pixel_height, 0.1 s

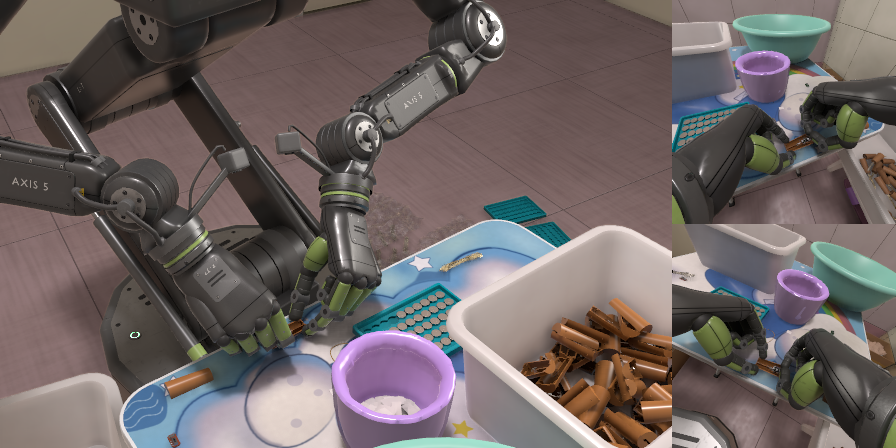R -71 611 621, 28 93 22, 63 -1 -78, 0, tips 17 40 105, 19 52 107, 6 46 61, -10 43 55, -22 43 50. L -35 610 650, -51 80 -32, -54 0 84, 5, tips 16 -32 125, 16 -61 125, 6 -44 66, -10 -41 59, -22 -40 53. Camera 624, 0 59 81, 100 0 0

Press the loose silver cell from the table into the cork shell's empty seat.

R274341006500500500500t501500500i500499499m500499505r500498504l501498504 L305319013500500500495t499494498i501505499m500500500r500501501l500500500
